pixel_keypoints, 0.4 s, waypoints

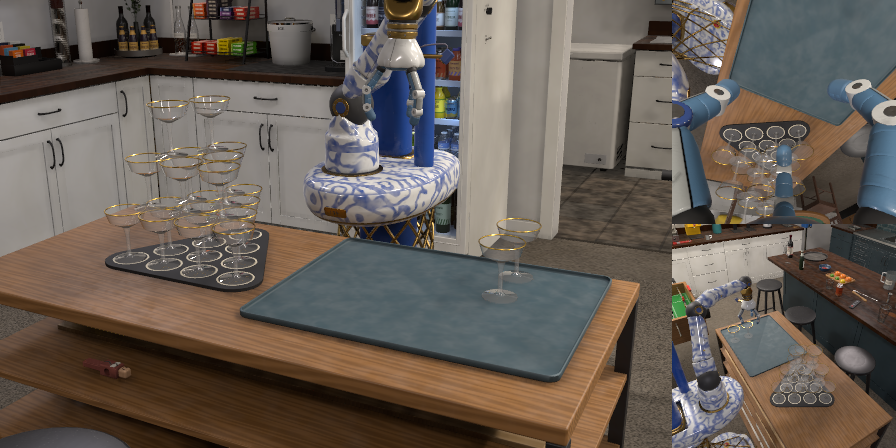R 124 -218 1651, -2 96 28, -52 23 -83, 90, tips 0 -53 147, 46 26 146, -46 26 147. Base. Camera 633, -2 -95 -31

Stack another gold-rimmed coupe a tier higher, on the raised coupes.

R631301494637387495616398490t500500500i500500500m500500500 B500500500
